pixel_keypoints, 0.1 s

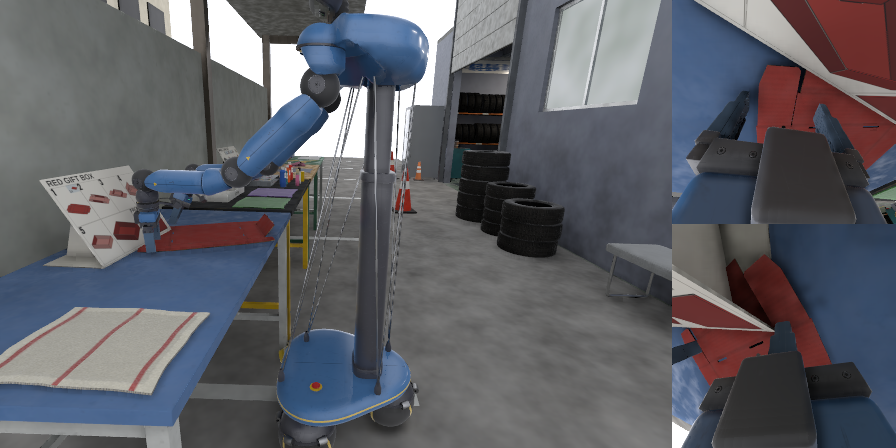R -687 -12 1508, -36 93 -9, -8 6 99, 0. L -639 64 1253, -6 93 37, -28 -37 88, 94. Base. Camera 1232, 3 -97 -26

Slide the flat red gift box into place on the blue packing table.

R347456498335495498337495498 L311479502319517502313537502 B500500500
